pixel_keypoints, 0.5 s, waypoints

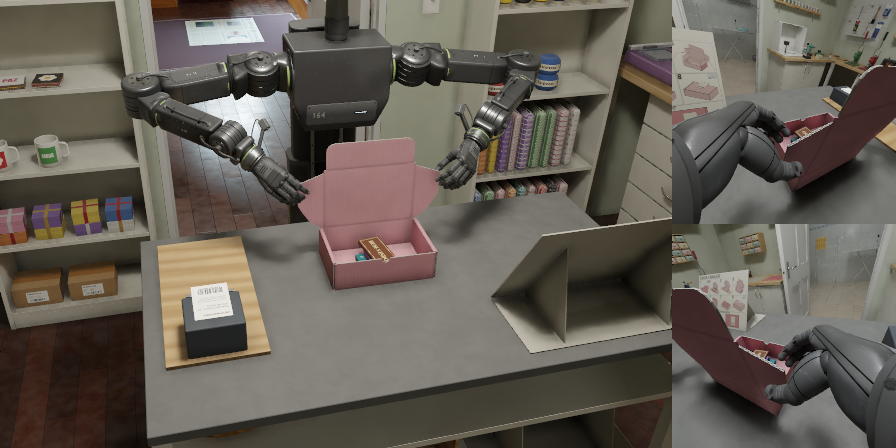R -83 -84 1638, 69 42 58, 37 49 -79, 35, tips 13 15 104, 18 64 105, 3 63 105, -10 64 102, -23 66 92. L 252 -120 1705, -77 57 28, -8 -52 85, 36, tips 12 -15 104, 18 -63 105, 3 -64 106, -11 -64 102, -23 -66 92. Base. Camera 975, 1 -85 -52

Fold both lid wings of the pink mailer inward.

R431414506465440507474458504t500499500i500500501m500500500r500500500l500501500 L637387503594423503599438503t500499500m500500499l500500500 B500500500
